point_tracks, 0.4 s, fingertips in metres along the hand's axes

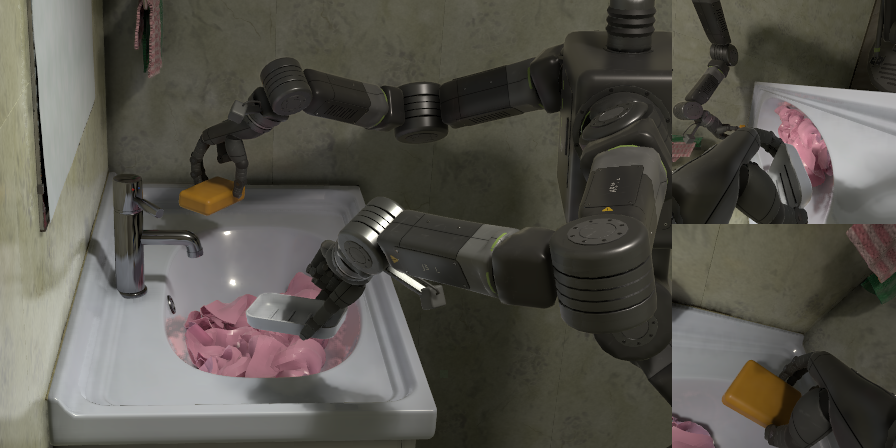R -197 -68 1889, -11 91 39, -84 -30 45, 59, tips 14 11 124, 24 84 125, 6 85 125, -10 43 56, -22 42 51. L -24 122 1492, -57 70 44, -26 35 -90, 75, tips 15 -2 124, 24 -91 125, 6 -93 125, -10 -43 56, -22 -41 51. Camera 735, 4 -93 -36
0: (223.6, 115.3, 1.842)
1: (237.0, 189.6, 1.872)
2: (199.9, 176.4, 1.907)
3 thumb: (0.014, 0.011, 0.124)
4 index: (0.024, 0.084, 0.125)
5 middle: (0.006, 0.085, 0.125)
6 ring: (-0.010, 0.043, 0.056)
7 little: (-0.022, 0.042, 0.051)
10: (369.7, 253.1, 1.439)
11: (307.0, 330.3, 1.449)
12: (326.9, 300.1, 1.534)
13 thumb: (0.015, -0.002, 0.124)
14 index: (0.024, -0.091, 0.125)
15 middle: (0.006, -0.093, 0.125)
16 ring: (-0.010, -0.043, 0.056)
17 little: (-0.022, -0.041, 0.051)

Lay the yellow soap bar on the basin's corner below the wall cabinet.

0: (201.7, 120.0, 1.901)
1: (207.3, 191.7, 1.929)
2: (185.5, 178.5, 1.970)
3 thumb: (0.018, 0.046, 0.116)
4 index: (0.022, 0.065, 0.123)
5 middle: (0.006, 0.066, 0.122)
6 ring: (-0.010, 0.042, 0.056)
7 little: (-0.021, 0.041, 0.052)
10: (370.9, 270.6, 1.424)
11: (312.0, 350.2, 1.429)
12: (319.6, 322.4, 1.504)
13 thumb: (0.017, -0.030, 0.122)
14 index: (0.023, -0.079, 0.126)
15 middle: (0.005, -0.078, 0.123)
16 ring: (-0.011, -0.042, 0.056)
